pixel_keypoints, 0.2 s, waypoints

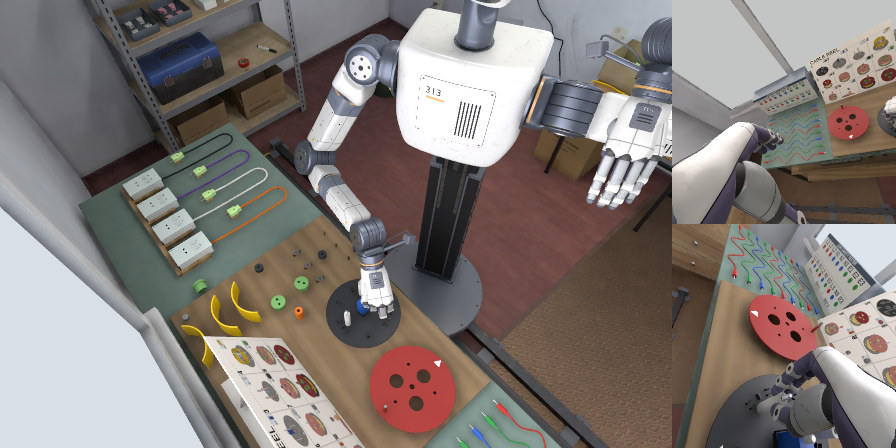R 126 219 1187, 9 60 79, 15 78 -61, 6, tips 15 35 124, 24 55 126, 6 56 125, -10 43 56, -22 42 51. L 462 -87 775, 7 58 81, 46 -74 49, 96, tips 15 12 123, 21 -106 124, 4 -106 125, -13 -107 122, -28 -104 102. Base. Camera 1177, -7 -58 -81

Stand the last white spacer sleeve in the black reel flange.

R546589501545617499547626503t500504499i499498499m500498499r500500500l500500500 L795345500 B501500500
